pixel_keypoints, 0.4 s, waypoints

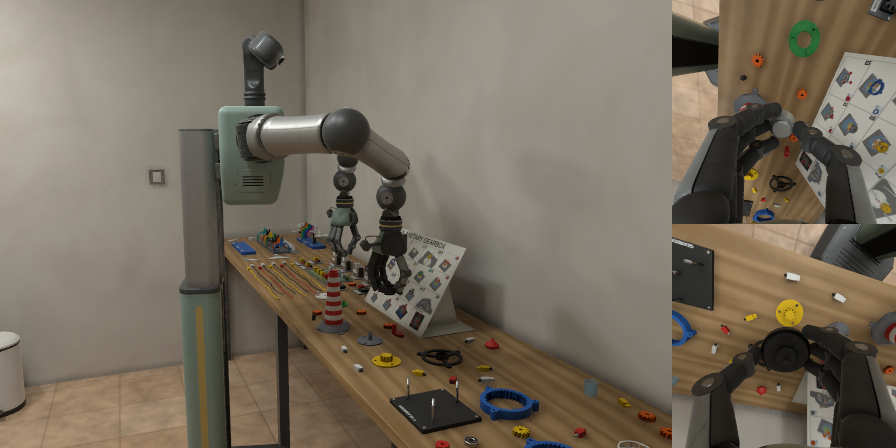R 140 161 1458, 0 99 15, -65 -12 75, 53, tips 0 -34 145, 23 29 146, 0 37 147, -23 30 146. L 30 88 1871, 0 99 15, 85 -8 52, 24, tips 0 19 145, 23 -12 144, 0 -23 147, -23 -12 145. Base. Camera 602, -1 -99 -15

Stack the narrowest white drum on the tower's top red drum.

R553523500561593504544587496t500513498i500498499m500485497r500496499 L500483449503538448496539452t500493498i500499501m500512497r500499500 B500500500
